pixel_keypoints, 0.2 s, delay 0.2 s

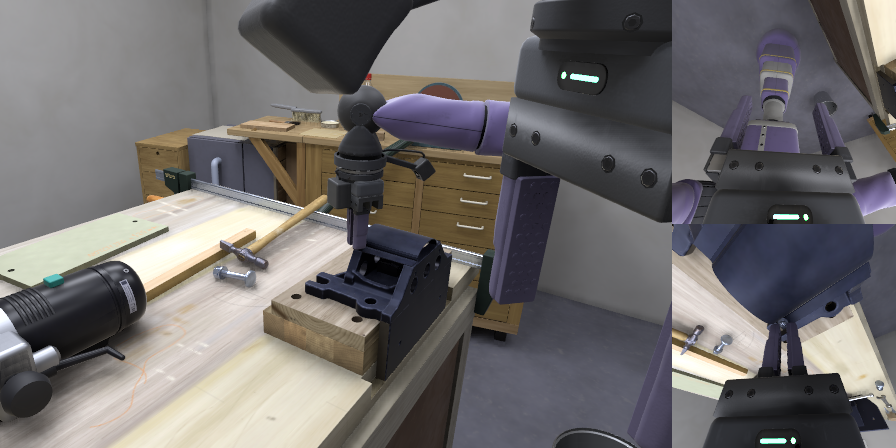R 29 20 674, -3 93 37, 43 35 -83, 6. L 84 35 164, -3 93 38, -21 -37 90, 68. Camera 1313, 3 -93 -38

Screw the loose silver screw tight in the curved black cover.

R523394501515511505524524497 L846098499672564500851793500
